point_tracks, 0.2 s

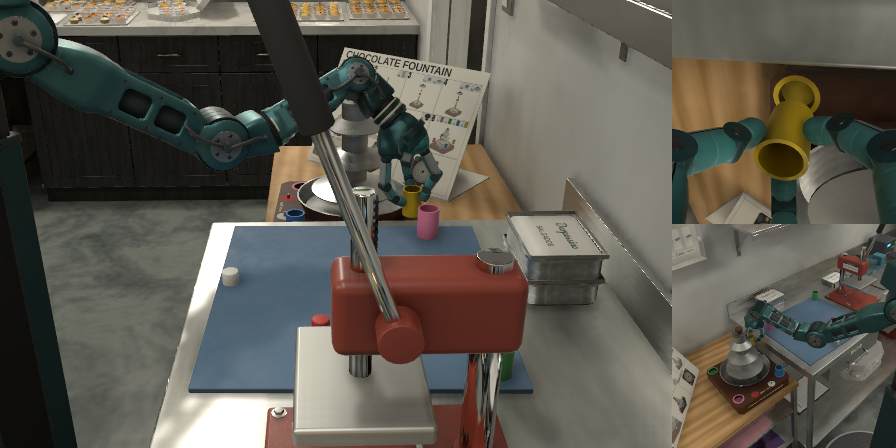R 142 -57 1397, 21 82 53, -86 -10 49, 31, tips 0 -23 152, 21 12 152, -21 12 152. Base. Camera 1458, 0 -90 -43
0: (400.4, 135.4, 1.333)
1: (423.6, 193.3, 1.384)
2: (398.7, 191.2, 1.409)
3: (0.000, -0.023, 0.152)
4: (0.021, 0.012, 0.152)
5: (-0.021, 0.012, 0.152)
base: (0.000, 0.000, 0.000)

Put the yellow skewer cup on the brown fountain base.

0: (400.2, 143.0, 1.342)
1: (419.9, 200.0, 1.396)
2: (402.5, 198.5, 1.414)
3: (0.000, -0.015, 0.149)
4: (0.011, 0.005, 0.148)
5: (-0.011, 0.006, 0.147)
